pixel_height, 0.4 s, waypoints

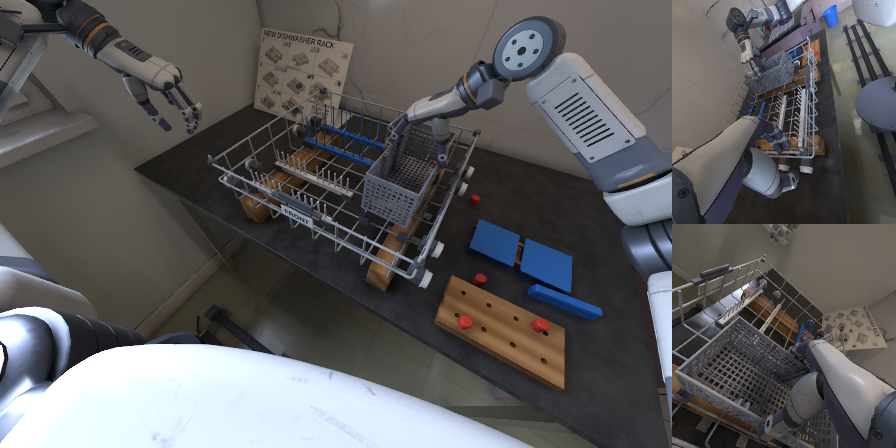R 168 299 426, 0 100 0, -85 0 53, 96, tips 15 -16 121, 21 108 123, 4 106 126, -13 105 121, -28 104 102. L -322 246 450, 0 100 0, -100 0 3, 35, tips 15 -22 124, 24 -72 125, 6 -72 125, -10 -40 66, -22 -39 60. Base. Camera 513, 0 79 62, 100 0 0

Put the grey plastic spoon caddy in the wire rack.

R413157205500499500497t501563500i499464505m501480501r501487503l500500500 L177124267500500500501t500500500i500500500m500500500r500500500l500500500 B500500500
